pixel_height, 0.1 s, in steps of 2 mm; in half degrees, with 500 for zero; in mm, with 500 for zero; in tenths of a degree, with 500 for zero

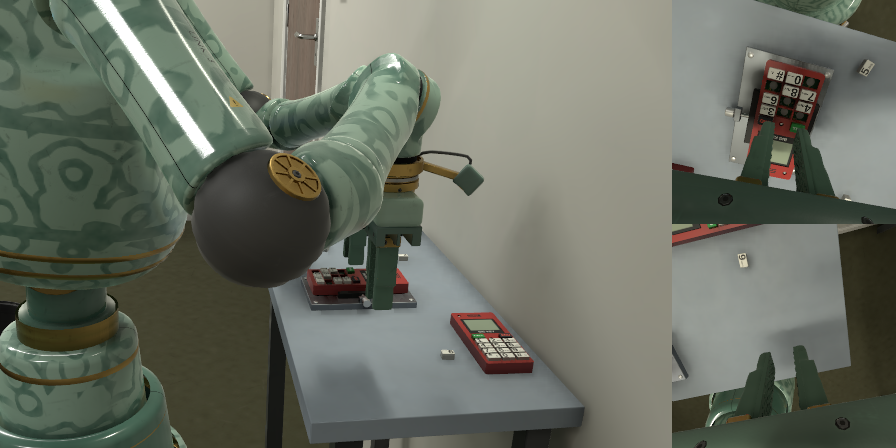R 66 318 739, 1 100 0, 19 0 -98, 20. L 46 355 962, 0 100 0, -21 0 98, 20. Base. Camera 1196, 2 31 95, 100 -6 0

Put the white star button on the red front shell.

R378291439 L339240423500490500503 B500500500
